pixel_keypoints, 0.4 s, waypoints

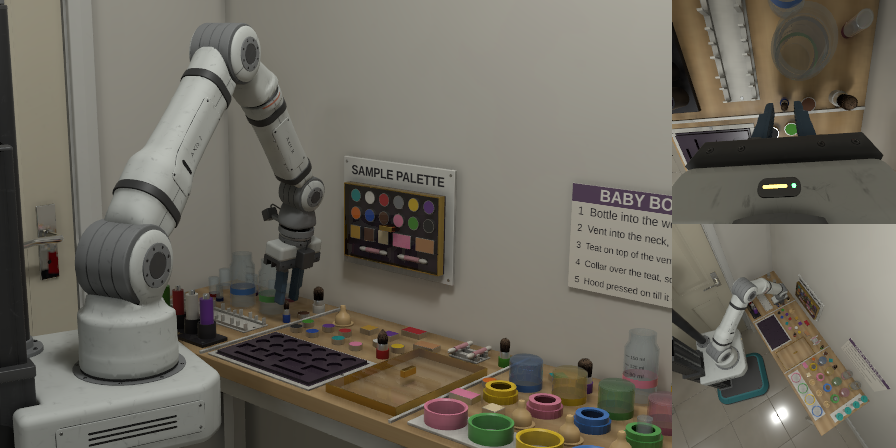R -98 143 1996, -14 93 35, 69 -16 71, 28. Base. Camera 613, 0 -98 -21

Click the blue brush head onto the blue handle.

R458550504
